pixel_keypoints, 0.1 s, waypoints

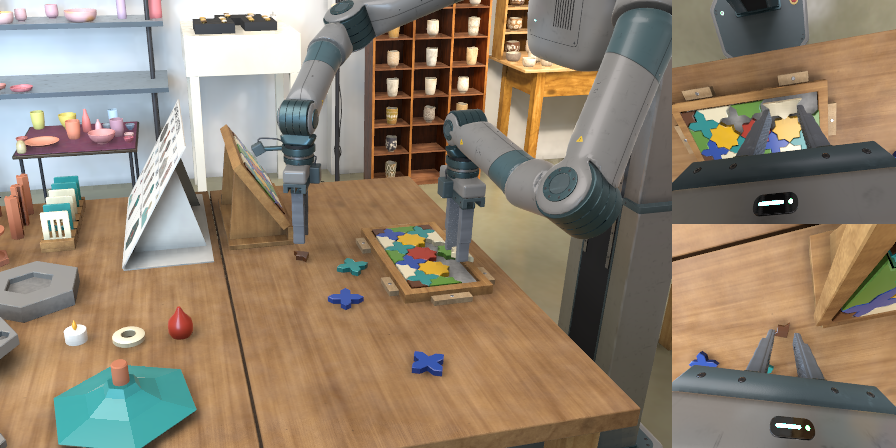R -76 21 1529, 1 92 40, 11 -40 91, 35. L 250 53 1456, 0 92 39, 23 38 -90, 48. Base. Camera 683, 1 -92 -40

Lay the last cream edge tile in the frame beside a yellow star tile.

R460444501458529501462513501 L623460502624550505614533499 B500499500
